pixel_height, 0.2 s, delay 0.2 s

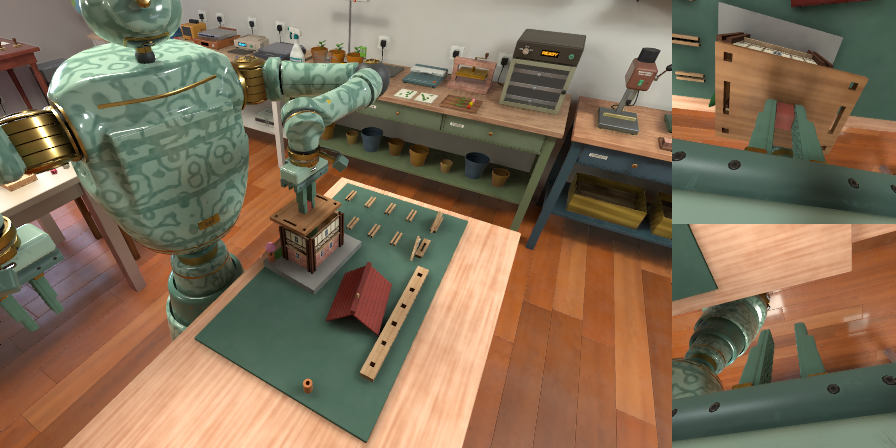R -416 433 319, -1 100 1, -50 0 -86, 24. L -66 519 691, -1 100 0, -57 -1 -82, 18. Base. Camera 710, 0 64 77, 100 -1 0

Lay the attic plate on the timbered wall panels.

R040312277500500500500 L311205176500501499482 B500500500
